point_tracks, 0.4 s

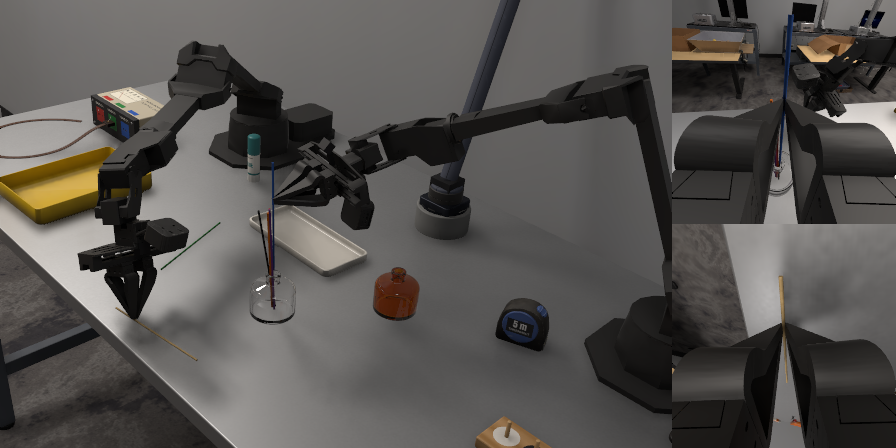R -298 129 1187, 7 98 16, 59 -17 79, 2. L -79 -35 1143, -83 44 -36, -54 -45 71, 2. Camera 729, 6 -87 -49
0: (125.1, 230.7, 1.168)
1: (128.1, 312.2, 1.178)
2: (140.1, 308.4, 1.196)
10: (348.7, 163.9, 1.185)
11: (275.9, 195.3, 1.150)
12: (283.5, 201.9, 1.135)

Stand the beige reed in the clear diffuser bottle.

0: (124.9, 230.9, 1.167)
1: (128.5, 312.4, 1.178)
2: (139.2, 309.0, 1.194)
10: (348.0, 180.6, 1.198)
11: (276.6, 212.9, 1.163)
12: (283.6, 219.1, 1.148)
